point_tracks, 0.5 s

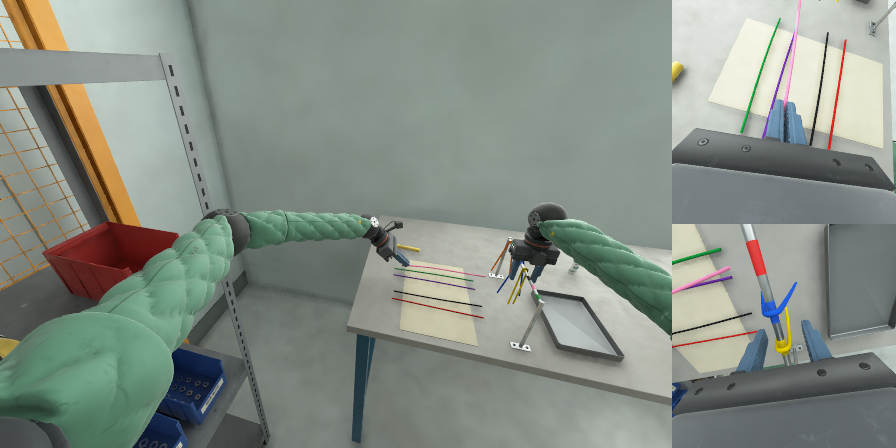R 585 166 858, 1 87 49, 96 13 -24, 48. L 261 144 1027, 72 65 22, -19 50 -85, 4. Head 24 29. Camera 722, 0 -87 -49
0: (535.2, 243.9, 0.799)
1: (509.6, 274.0, 0.866)
2: (534.1, 277.8, 0.850)
10: (382.7, 241.0, 1.000)
11: (404.7, 263.5, 1.016)
12: (404.5, 259.6, 1.037)
head: (0.417, 0.505)

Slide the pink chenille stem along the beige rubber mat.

0: (535.0, 243.9, 0.800)
1: (509.5, 274.0, 0.867)
2: (533.9, 277.8, 0.850)
10: (380.0, 257.1, 1.003)
11: (400.1, 280.5, 1.022)
12: (400.3, 277.0, 1.038)
